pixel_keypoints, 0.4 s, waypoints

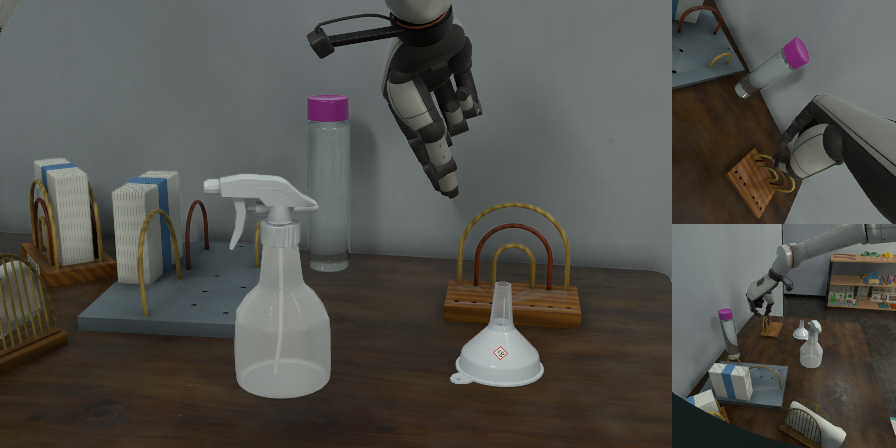R 125 -54 1090, 35 91 23, -12 -20 97, 3, tips 22 49 176, 22 84 178, 9 62 104, -14 57 92, -31 56 83. Camera 400, -1 -96 -27

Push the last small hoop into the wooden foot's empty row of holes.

R521287491556434500546429502t500500500i500500500m500500501r500500502l500500501
